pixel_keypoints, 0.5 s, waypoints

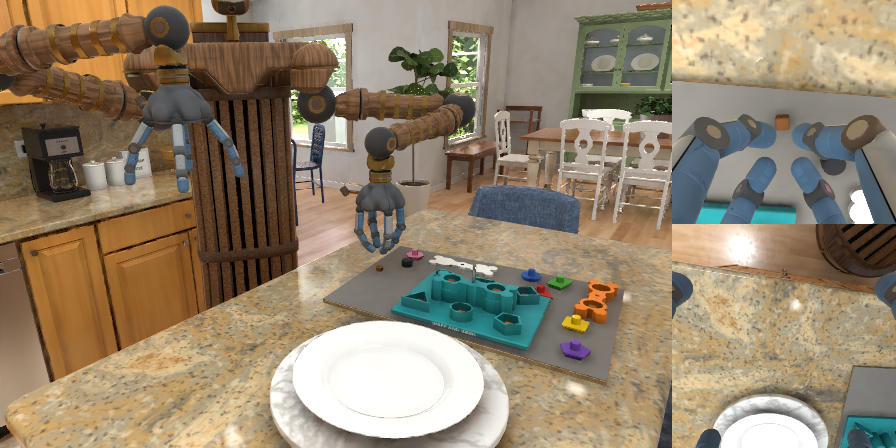R -317 -107 983, 2 95 31, 97 -10 23, 195, tips 0 -110 179, 109 0 179, 0 109 179, -109 0 179. L 122 58 1291, 3 95 31, -27 -29 92, 28, tips 0 24 179, 23 0 179, 0 -24 179, -23 0 179. Base. Camera 543, -3 -95 -31

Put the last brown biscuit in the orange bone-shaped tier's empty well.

R343337500296429500401418500 L543498513539553515546563510t500500500i500500500m500500500r500500500 B500500500
